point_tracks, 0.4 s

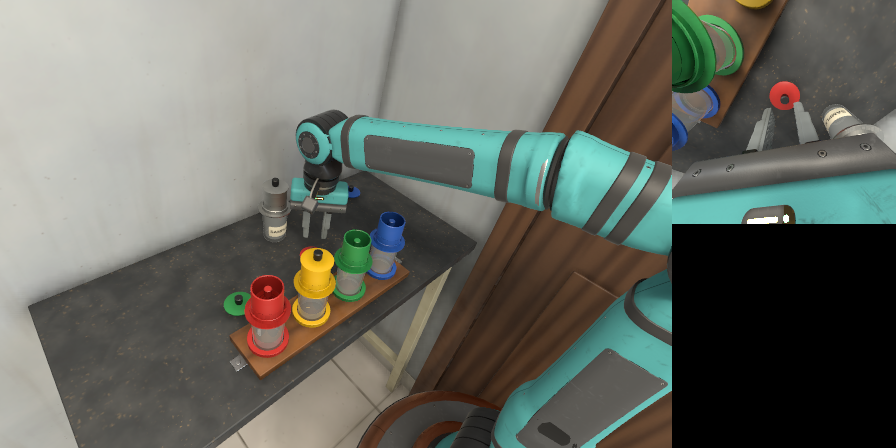R -45 16 803, -12 76 64, -99 -8 -9, 28. Camera 613, 12 -76 -63
0: (319.2, 184.6, 0.726)
1: (325.2, 231.1, 0.805)
2: (303.0, 229.5, 0.801)

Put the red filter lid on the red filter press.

0: (317.8, 194.4, 0.749)
1: (323.8, 239.0, 0.828)
2: (302.2, 237.3, 0.823)
